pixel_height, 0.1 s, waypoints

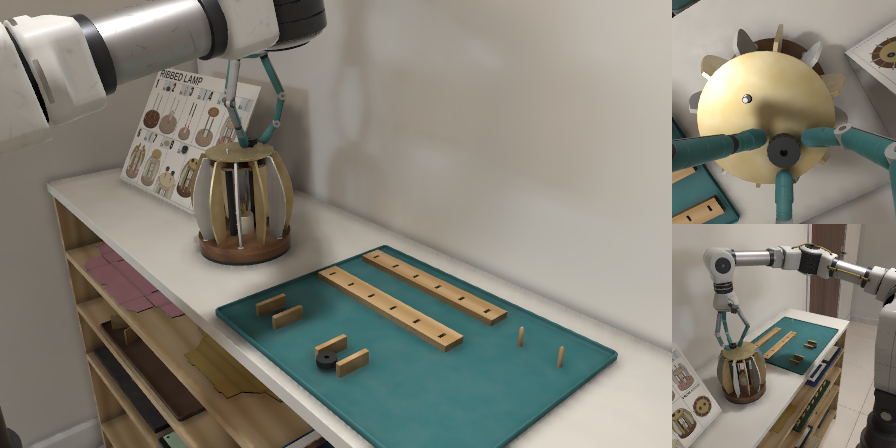R -157 272 1044, 0 100 0, 32 0 95, 34, tips 0 -23 200, 20 12 200, -20 12 200. Base. Camera 478, 0 39 92, 100 1 0

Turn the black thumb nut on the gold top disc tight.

R248137206500486500499t500501500i500500500m500500500 B500500500
